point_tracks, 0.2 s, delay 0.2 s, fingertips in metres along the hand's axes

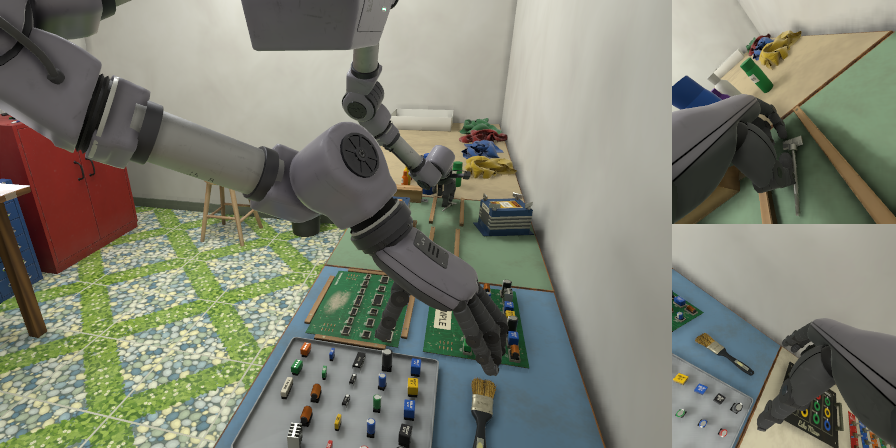R 111 128 494, 2 92 39, 96 9 -25, 96, tips 15 -12 123, 26 105 124, 5 106 125, -16 106 122, -40 102 103. L 375 -66 1485, 8 88 47, -35 47 -81, 11, tips 15 -28 108, 22 -64 109, 5 -44 75, -11 -40 66, -27 -38 59. Base. Camera 1316, -2 -92 -40
0: (442.4, 241.0, 0.447)
1: (382.6, 329.8, 0.509)
2: (488.3, 346.1, 0.479)
3 thumb: (0.015, -0.012, 0.123)
4 index: (0.026, 0.105, 0.124)
5 middle: (0.005, 0.106, 0.125)
6 ring: (-0.016, 0.106, 0.122)
7 little: (-0.040, 0.102, 0.103)
10: (447.9, 170.0, 1.428)
11: (445.8, 205.4, 1.472)
12: (447.1, 201.4, 1.497)
13 thumb: (0.015, -0.028, 0.108)
14 index: (0.022, -0.064, 0.109)
15 middle: (0.005, -0.044, 0.075)
16 ring: (-0.011, -0.040, 0.066)
17 little: (-0.027, -0.038, 0.059)
base: (0.000, 0.000, 0.000)

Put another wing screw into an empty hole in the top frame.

0: (442.5, 240.9, 0.446)
1: (382.6, 329.8, 0.508)
2: (488.4, 346.0, 0.479)
10: (447.7, 170.6, 1.429)
11: (445.8, 205.4, 1.476)
12: (446.8, 202.4, 1.495)
13 thumb: (0.016, -0.033, 0.109)
14 index: (0.021, -0.058, 0.110)
16 ring: (-0.012, -0.040, 0.065)
